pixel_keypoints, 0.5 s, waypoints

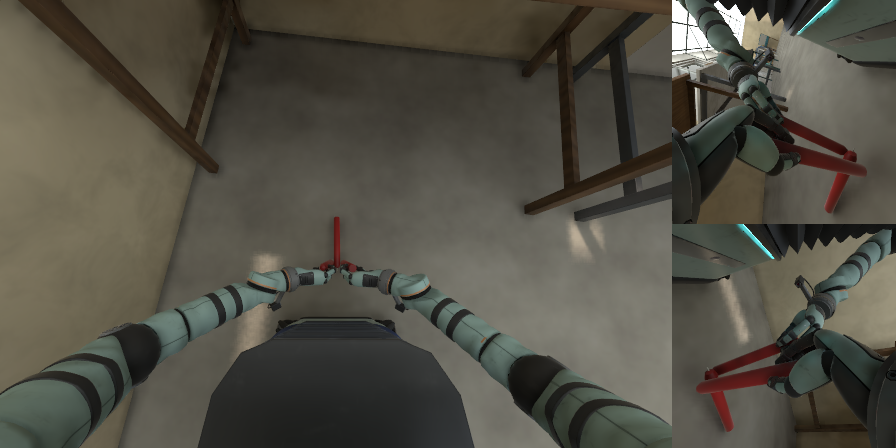R 46 130 788, -29 -26 92, -96 3 -29, 16, tips 12 25 104, 17 54 105, 4 55 105. L -35 133 795, 29 -19 94, -96 -1 29, 14, tips 13 -25 103, 18 -49 105, 4 -54 105. Base. Head 0 46. Camera 1014, 0 -23 -97

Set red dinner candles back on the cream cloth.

R533604460519564457512566462t502515496i500491497m500492496 L471599460484565458491566463t502482494i499506498m500514493 B500500500
